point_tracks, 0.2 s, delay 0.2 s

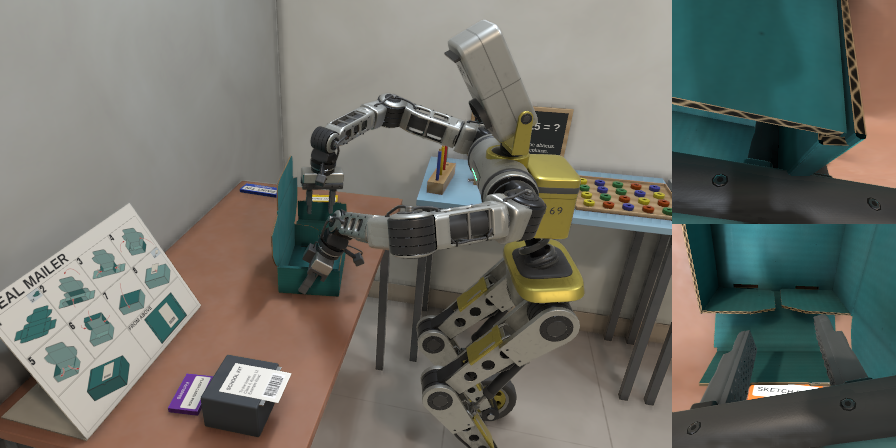R -46 -43 1525, -8 85 52, -98 3 -20, 50. L -80 159 1373, -48 75 45, -9 47 -88, 9. Base. Camera 1565, 0 -88 -47
0: (321.7, 169.4, 1.463)
1: (330.9, 207.5, 1.532)
2: (306.6, 208.0, 1.518)
10: (325.9, 251.0, 1.319)
11: (302.6, 288.7, 1.360)
12: (304.2, 282.2, 1.385)
base: (0.000, 0.000, 0.000)

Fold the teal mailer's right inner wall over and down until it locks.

0: (325.6, 157.9, 1.461)
1: (329.4, 194.0, 1.543)
2: (307.4, 196.5, 1.511)
10: (325.9, 252.3, 1.322)
11: (302.0, 289.4, 1.363)
12: (303.3, 283.5, 1.386)
